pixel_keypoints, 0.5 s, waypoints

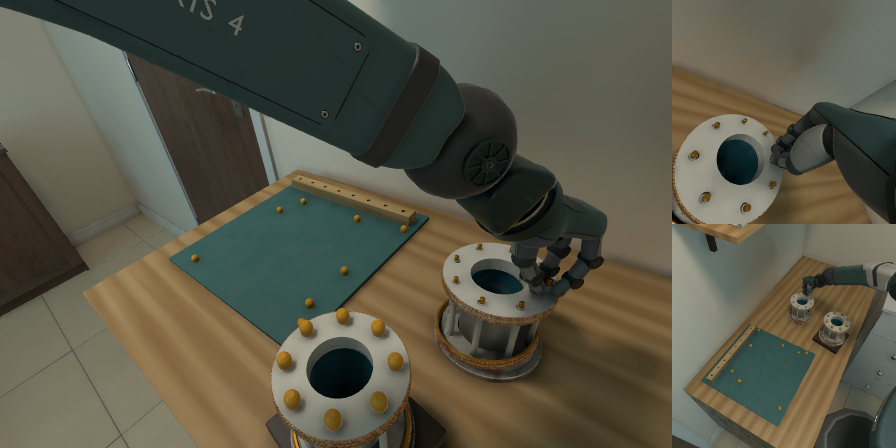R 231 62 374, 22 78 58, 94 -32 7, 0, tips 15 37 124, 21 50 125, 4 53 125. Base. Camera 425, -13 -81 -57

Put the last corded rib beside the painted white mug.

R726444498691591496725572500t500488500i501517501m500513500 B500500500
